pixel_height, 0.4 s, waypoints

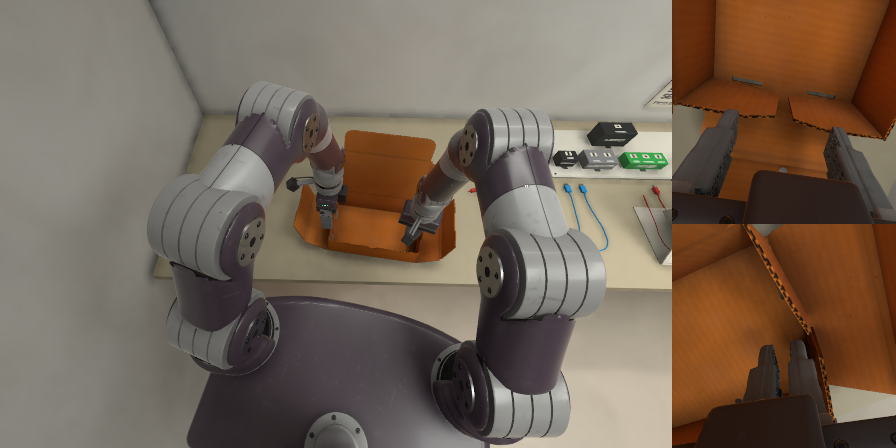R 212 773 399, 0 100 7, 94 2 -35, 12. L -18 744 447, 0 100 -1, -15 -1 -99, 73. Base. Camera 828, 0 88 48, 100 0 0

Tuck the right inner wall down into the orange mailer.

R422217123505482509500 L328213077500500501501
